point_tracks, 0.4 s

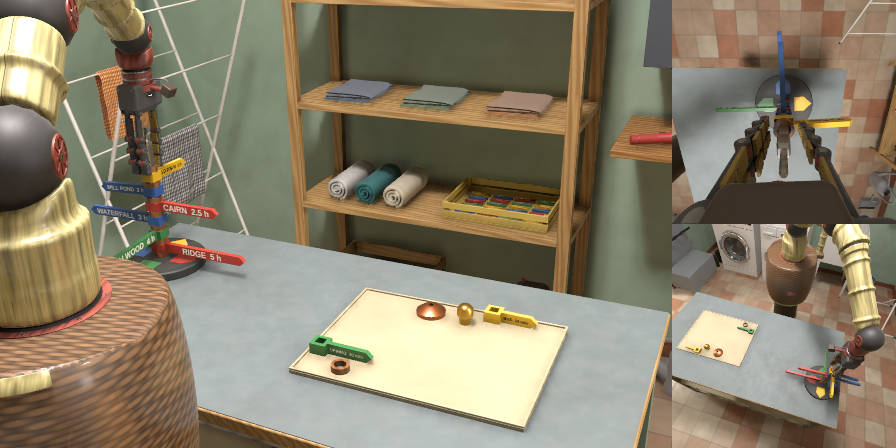R -412 -138 1766, 4 92 39, 41 -37 83, 46. Base. Camera 1619, -4 -92 -39
0: (140.8, 107.4, 1.719)
1: (139.0, 165.2, 1.738)
2: (157.1, 156.0, 1.793)
base: (0.000, 0.000, 0.000)

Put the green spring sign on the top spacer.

0: (150.2, 102.4, 1.702)
1: (148.3, 160.8, 1.722)
2: (166.3, 151.7, 1.777)
